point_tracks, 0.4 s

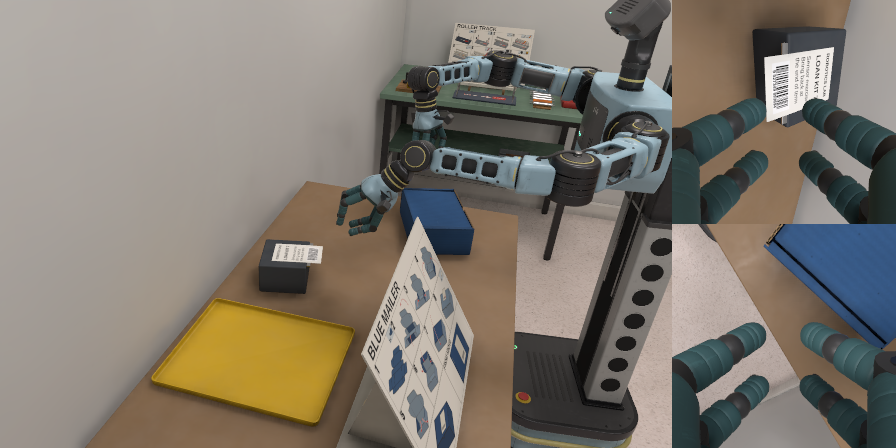R 277 -206 1661, 15 90 42, -72 39 -57, 19, tips 19 -18 131, 19 17 131, -19 18 131, -19 -18 131. L 27 -6 1280, -67 63 39, -74 -60 -30, 20, tips 19 18 131, 19 -18 131, -19 -18 131, -19 18 131. Base. Camera 795, 4 -87 -49
0: (425.7, 113.0, 1.610)
1: (433.4, 150.7, 1.672)
2: (425.1, 155.0, 1.649)
3: (0.019, -0.018, 0.131)
4: (0.019, 0.017, 0.131)
5: (-0.019, 0.018, 0.131)
6: (-0.019, -0.018, 0.131)
10: (384.4, 186.0, 1.233)
11: (340.5, 215.1, 1.274)
12: (353.4, 225.8, 1.286)
13: (0.019, 0.018, 0.131)
14: (0.019, -0.018, 0.131)
15: (-0.019, -0.018, 0.131)
16: (-0.019, 0.018, 0.131)
base: (0.000, 0.000, 0.000)

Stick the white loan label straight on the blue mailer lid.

0: (421.6, 113.9, 1.615)
1: (433.2, 153.4, 1.654)
2: (420.0, 155.9, 1.653)
4: (0.019, 0.018, 0.131)
6: (-0.019, -0.019, 0.131)
10: (381.8, 187.9, 1.230)
11: (336.7, 216.0, 1.268)
12: (349.5, 227.2, 1.281)
13: (0.019, 0.017, 0.131)
